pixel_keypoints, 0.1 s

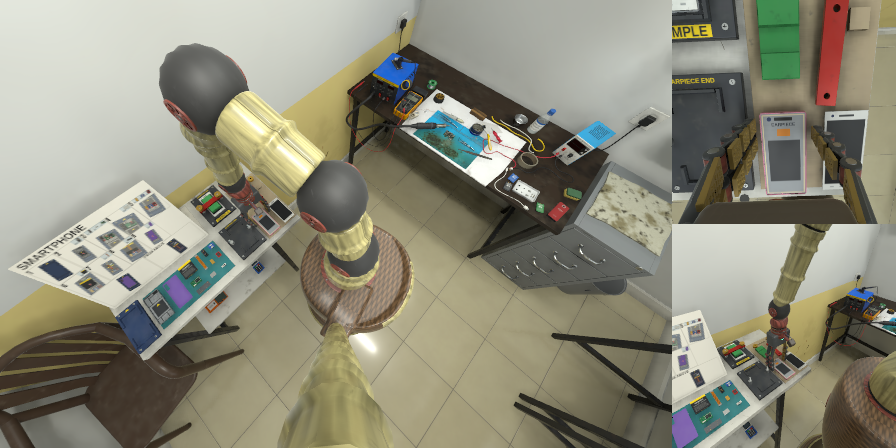R -326 -38 959, 0 36 93, 69 -68 26, 71. Camera 1736, 0 -36 -93

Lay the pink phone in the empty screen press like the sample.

R413467500416494502430477498
